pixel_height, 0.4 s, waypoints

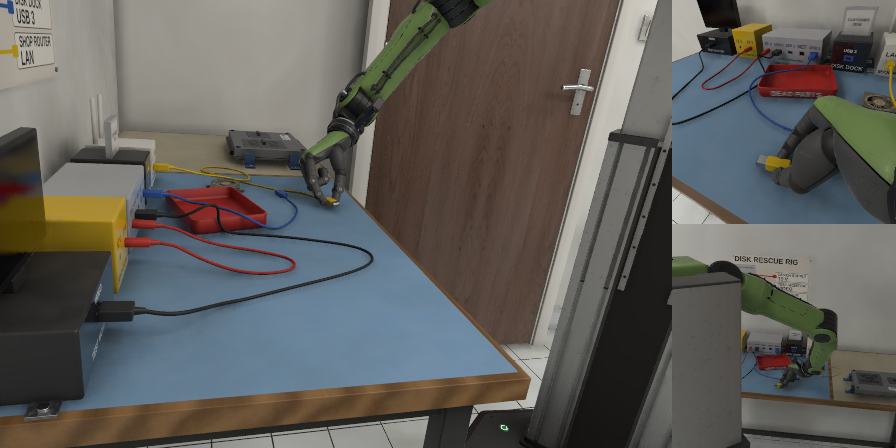R 11 251 873, 24 82 -52, -91 2 -41, 2, tips 13 35 124, 16 58 125, 7 44 63, -10 42 56. Base. Camera 268, 3 33 95, 100 -10 0

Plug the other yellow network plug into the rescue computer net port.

R326185040497493494498t503510497i501491497m500501500r500501500 B500500500
